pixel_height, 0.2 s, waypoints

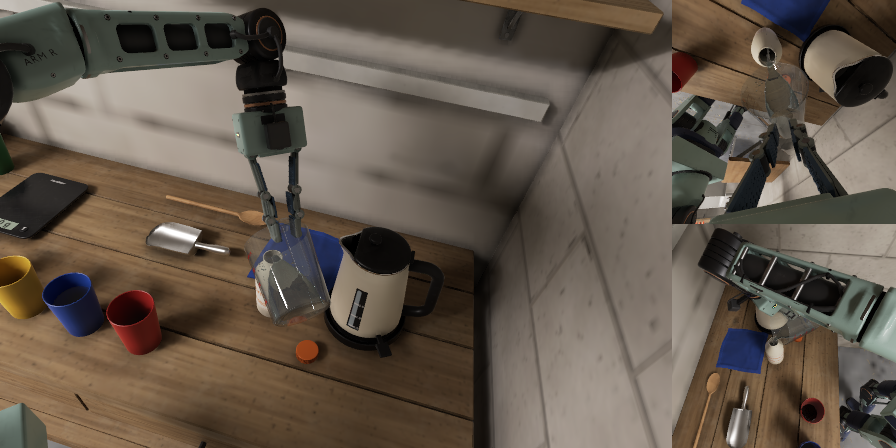R -36 459 479, 20 88 -43, 91 -1 41, 21. Camera 764, 7 68 73, 99 -10 0

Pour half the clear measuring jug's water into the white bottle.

R284224306498500499479
